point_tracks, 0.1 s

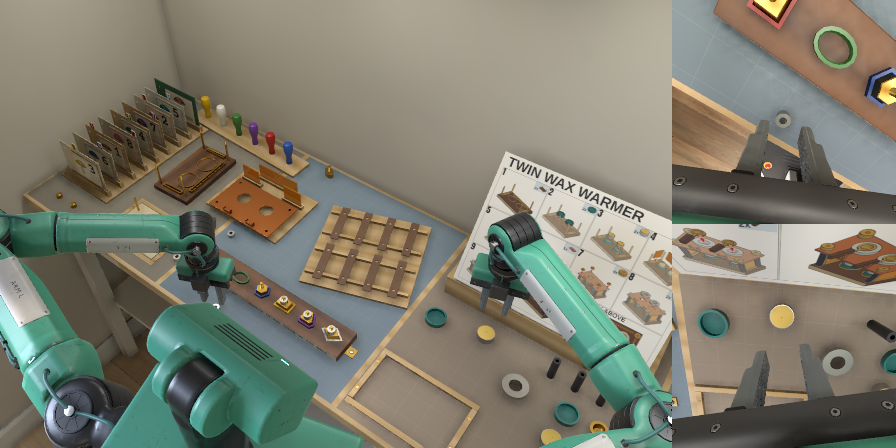R 317 164 1259, 2 68 73, 93 26 -26, 32. L -270 160 1383, 1 68 73, 97 16 -16, 30. Base. Camera 1166, -1 -68 -73
0: (504.4, 267.0, 1.172)
1: (480.7, 301.1, 1.266)
2: (506.5, 308.6, 1.252)
10: (203.0, 261.2, 1.295)
11: (223.0, 297.8, 1.379)
12: (201.5, 293.8, 1.388)
base: (0.000, 0.000, 0.000)

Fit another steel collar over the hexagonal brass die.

0: (504.4, 267.0, 1.171)
1: (480.7, 301.1, 1.266)
2: (506.5, 308.6, 1.252)
10: (203.0, 261.7, 1.296)
11: (223.2, 298.1, 1.381)
12: (201.7, 294.2, 1.389)
